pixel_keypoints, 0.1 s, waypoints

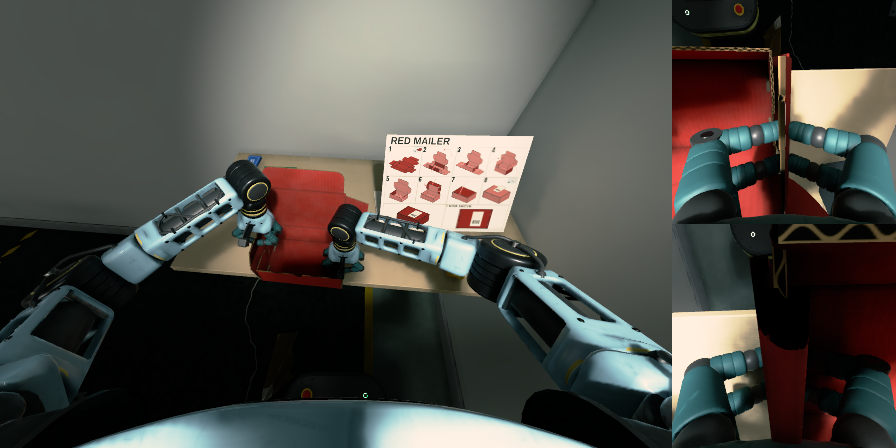R 22 132 688, 0 61 79, -99 -9 7, 3, tips 19 -9 108, 19 10 106, -19 11 107, -19 -8 108. L -211 45 627, -16 59 79, -98 -19 -6, 0, tips 19 9 106, 19 -4 107, -19 -4 107, -19 9 106. Base. Head 0 52. Camera 617, 0 -62 -79

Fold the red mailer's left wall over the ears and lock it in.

R507535513509565511504565510t500511490i500486488m500486487r500516484 L432484499429523497436525499t500497499i500511490m500510491r500490492 B500500500 E497500
